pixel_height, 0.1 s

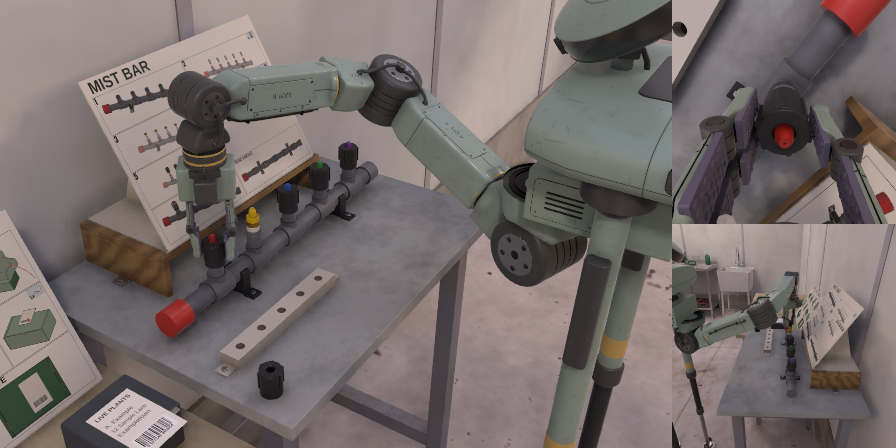R -194 680 1034, 0 100 0, -100 0 -9, 38. Base. Camera 798, 0 53 85, 100 0 0

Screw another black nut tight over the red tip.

R212243118500512500490 B500500500
